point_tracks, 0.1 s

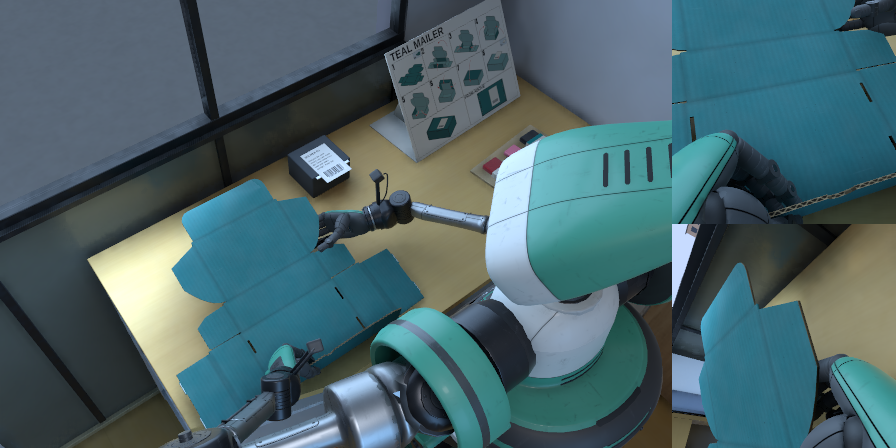R -56 41 1396, -67 59 -46, -68 -24 69, 63, tips 15 8 125, 22 86 125, 4 86 125, -13 86 122, -27 88 109. L -47 291 1265, 54 34 77, 58 52 -63, 0, tips 15 -39 124, 22 -50 124, 3 -55 125, -12 -56 120, -27 -56 108. Base. Camera 1205, 0 -62 -78
0: (345.5, 210.1, 1.451)
1: (322.5, 246.0, 1.367)
2: (298.1, 236.5, 1.425)
3: (0.015, 0.008, 0.125)
4: (0.022, 0.086, 0.125)
5: (0.004, 0.086, 0.125)
6: (-0.013, 0.086, 0.122)
7: (-0.027, 0.088, 0.109)
10: (275.5, 356.2, 1.172)
11: (314.6, 370.0, 1.258)
12: (309.2, 363.5, 1.271)
13: (0.015, -0.039, 0.124)
14: (0.022, -0.050, 0.124)
15: (0.003, -0.055, 0.125)
16: (-0.012, -0.056, 0.120)
17: (-0.027, -0.056, 0.108)
base: (0.000, 0.000, 0.000)

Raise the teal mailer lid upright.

0: (345.3, 210.1, 1.451)
1: (322.3, 246.2, 1.368)
2: (298.0, 236.6, 1.425)
4: (0.021, 0.085, 0.126)
5: (0.004, 0.085, 0.125)
10: (273.6, 355.3, 1.180)
11: (313.9, 370.8, 1.262)
12: (308.4, 364.5, 1.276)
13: (0.022, -0.069, 0.109)
14: (0.019, -0.034, 0.115)
15: (0.005, -0.047, 0.121)
16: (-0.012, -0.053, 0.120)
17: (-0.027, -0.056, 0.109)
base: (0.000, 0.000, 0.001)
